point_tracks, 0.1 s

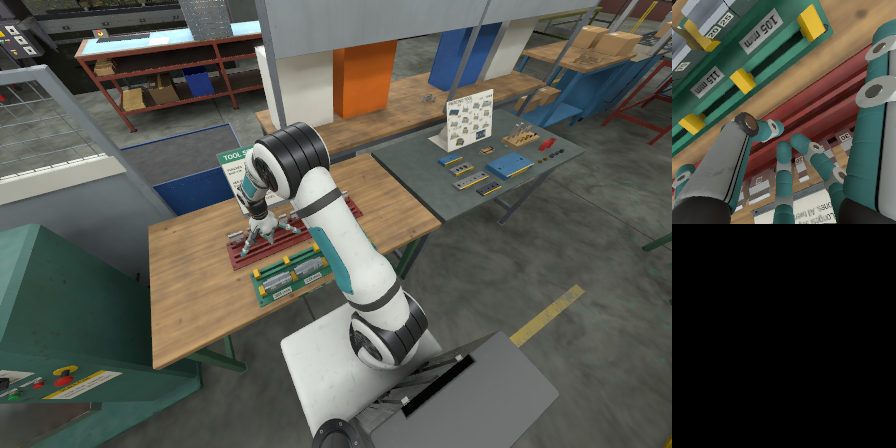R -270 58 917, 1 62 79, -47 -69 55, 15, tips 0 -14 145, 113 -37 129, 10 13 145, -9 13 145, -113 -37 129. Camera 877, 0 -61 -79
0: (261.2, 218.5, 0.823)
1: (270.3, 240.2, 0.908)
2: (267.7, 234.1, 0.927)
3: (0.000, -0.014, 0.145)
4: (0.113, -0.037, 0.129)
5: (0.010, 0.013, 0.145)
6: (-0.009, 0.013, 0.145)
7: (-0.113, -0.037, 0.129)

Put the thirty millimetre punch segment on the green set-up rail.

0: (251.5, 212.1, 0.842)
1: (260.6, 232.6, 0.932)
2: (259.2, 229.2, 0.942)
3: (0.000, -0.004, 0.140)
4: (0.109, -0.035, 0.133)
5: (0.004, 0.005, 0.140)
6: (-0.003, 0.005, 0.140)
7: (-0.107, -0.035, 0.134)
